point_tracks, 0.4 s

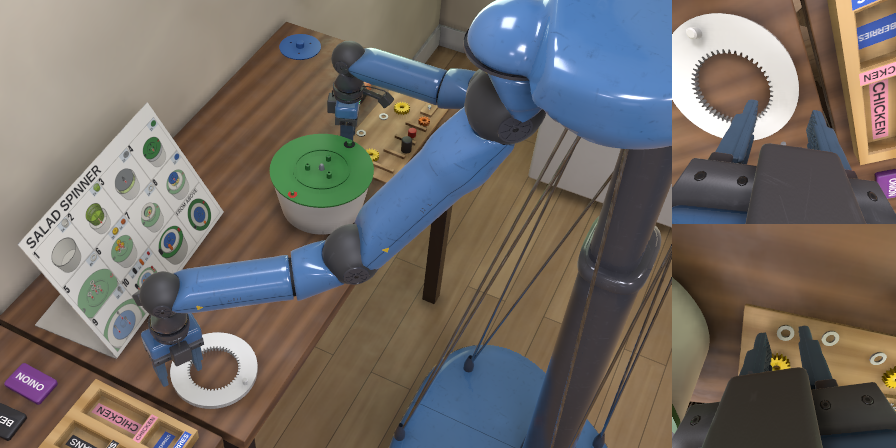R 28 -203 2090, 0 67 74, 12 -74 67, 33. L -286 265 1652, -1 67 74, -86 38 -34, 56. Base. Camera 1458, 0 -67 -74
0: (347.5, 95.1, 2.001)
1: (345.6, 143.1, 2.073)
2: (348.2, 127.7, 2.108)
10: (169.8, 330.0, 1.563)
11: (159.1, 377.2, 1.639)
12: (197.4, 359.2, 1.665)
base: (0.000, 0.000, 0.000)

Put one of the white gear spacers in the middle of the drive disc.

0: (347.2, 101.0, 2.015)
1: (345.3, 148.5, 2.086)
2: (347.9, 133.1, 2.121)
10: (169.6, 329.9, 1.562)
11: (158.8, 377.1, 1.638)
12: (197.2, 359.2, 1.665)
